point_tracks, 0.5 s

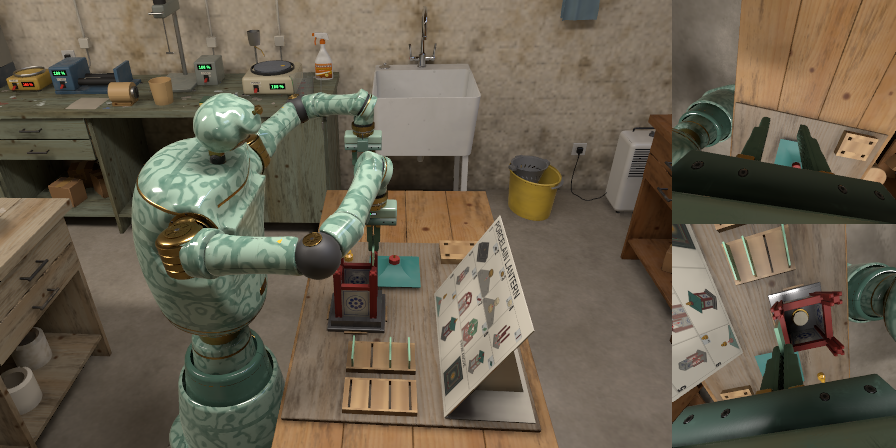R 94 53 1380, 4 84 53, -99 -2 10, 3. L 86 -173 1729, 4 84 54, 100 2 -10, 39. Base. Camera 1839, -4 -85 -53
0: (372.4, 202.7, 1.316)
1: (377.3, 244.4, 1.379)
2: (367.9, 244.2, 1.382)
10: (362.3, 132.0, 1.664)
11: (372.1, 167.8, 1.726)
12: (353.3, 167.6, 1.732)
base: (0.000, 0.000, 0.000)

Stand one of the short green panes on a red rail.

0: (372.4, 206.9, 1.322)
1: (376.6, 248.2, 1.385)
2: (368.6, 248.1, 1.387)
10: (362.2, 132.0, 1.664)
11: (372.1, 167.8, 1.726)
12: (353.2, 167.6, 1.732)
